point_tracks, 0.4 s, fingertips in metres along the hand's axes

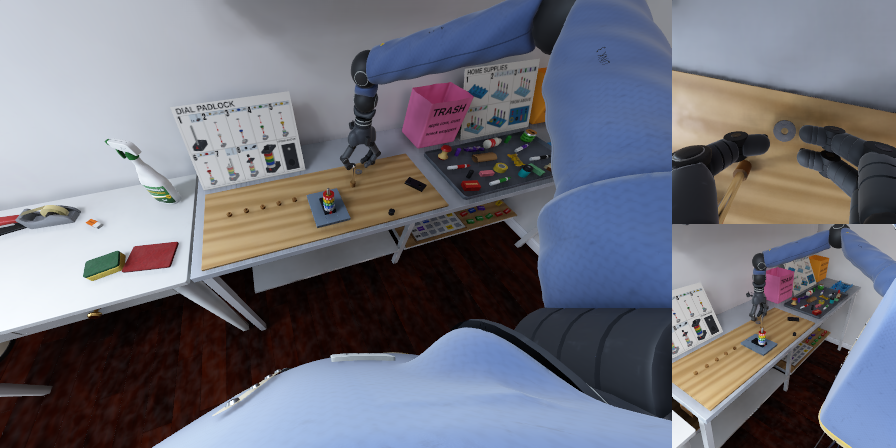R 95 -242 935, -1 62 79, 91 -33 26, 32, tips 0 -28 159, 15 27 161, -15 27 160. Base. Camera 638, 0 -61 -79
0: (360.6, 138.8, 0.841)
1: (352.3, 166.6, 0.929)
2: (363.3, 163.4, 0.942)
3 thumb: (0.000, -0.028, 0.159)
4 index: (0.015, 0.027, 0.161)
5 middle: (-0.015, 0.027, 0.160)
base: (0.000, 0.000, 0.000)

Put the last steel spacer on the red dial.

0: (360.4, 139.5, 0.843)
1: (352.1, 167.1, 0.931)
2: (363.1, 163.9, 0.944)
4 index: (0.015, 0.026, 0.161)
5 middle: (-0.015, 0.027, 0.161)
